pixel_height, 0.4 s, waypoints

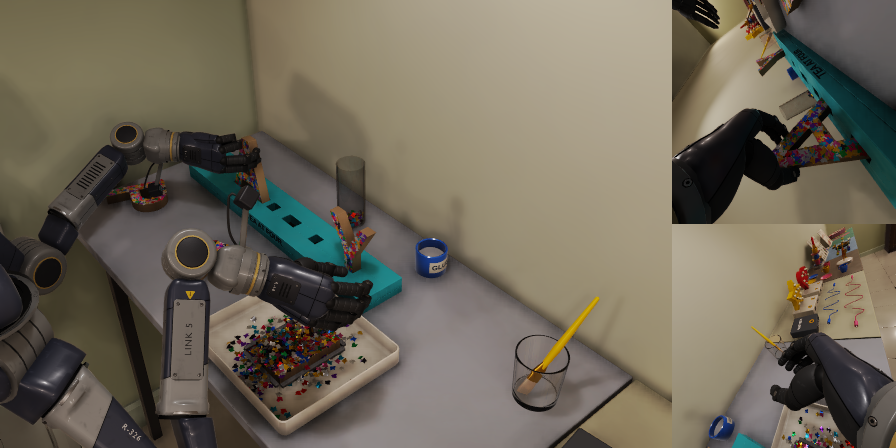R 5 707 820, 64 47 61, 68 4 -73, 32, tips 15 23 124, 21 71 125, 4 70 125, -12 71 122, -28 73 109. L -201 797 1334, 79 15 59, -60 4 80, 40, tips 16 -16 124, 24 -73 125, 6 -68 126, -10 -43 56, -22 -42 51. Base. Camera 926, -1 59 80, 100 2 0

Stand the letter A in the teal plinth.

R351280218500500500501t500500500m500499500r500500500l500500500 L245159115507500495485t502484497i499509498m499507498r501501500l500500500 B500500500
